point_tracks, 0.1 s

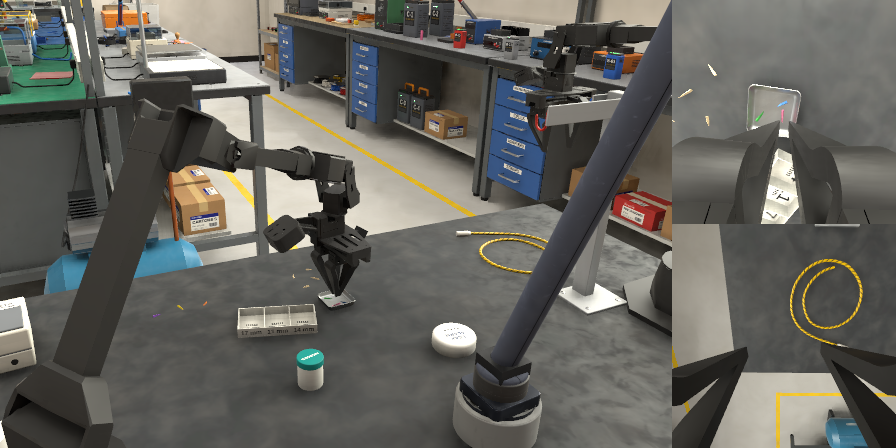R 431 -158 1166, 1 93 36, -88 18 -43, 66. L -2 105 964, 0 92 40, 54 33 -77, 8. Camera 513, 1 -92 -40
0: (562.9, 80.2, 1.123)
1: (570.5, 140.0, 1.185)
2: (538.9, 145.2, 1.148)
10: (333.5, 219.9, 0.916)
11: (338.4, 291.6, 0.953)
12: (329.0, 284.4, 0.975)

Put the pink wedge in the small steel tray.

10: (330.4, 198.0, 0.893)
11: (336.3, 271.8, 0.932)
12: (326.9, 264.8, 0.953)
